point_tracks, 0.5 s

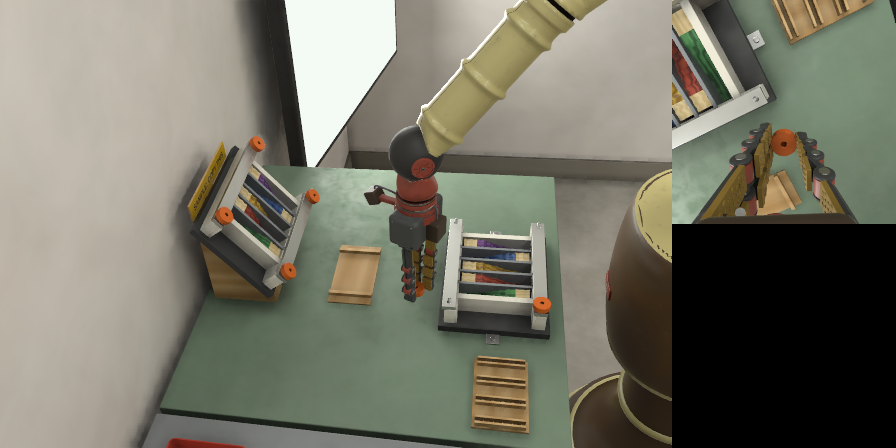R 138 104 1263, 7 76 65, -55 57 -61, 27. Base. Camera 1022, -8 -76 -65
0: (415.1, 231.4, 1.185)
1: (421.5, 274.9, 1.277)
2: (408.2, 291.9, 1.248)
base: (0.000, 0.000, 0.000)

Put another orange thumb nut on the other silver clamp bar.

0: (451.3, 232.3, 1.190)
1: (451.0, 276.1, 1.282)
2: (449.6, 291.6, 1.254)
